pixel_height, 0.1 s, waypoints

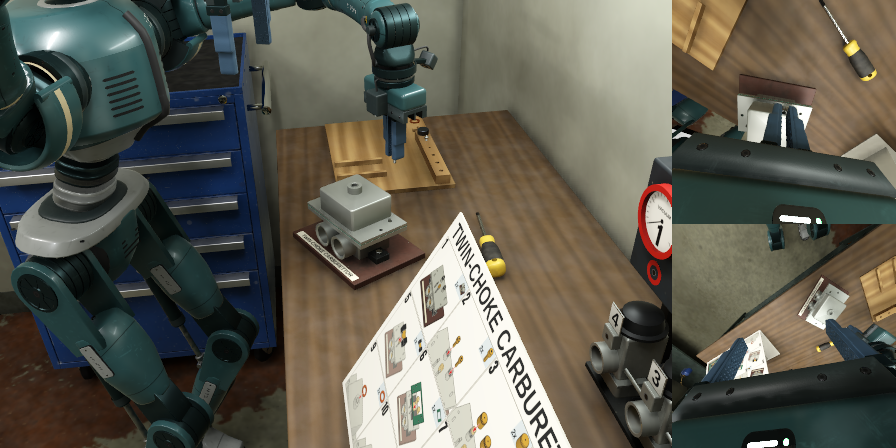R -130 263 842, 0 100 0, 26 0 96, 110. L 74 497 999, 0 100 1, 52 1 -86, 8. Base. Camera 674, -3 54 84, 100 5 0

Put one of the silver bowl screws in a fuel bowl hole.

R246047412 L383175164499495500492 B500500500
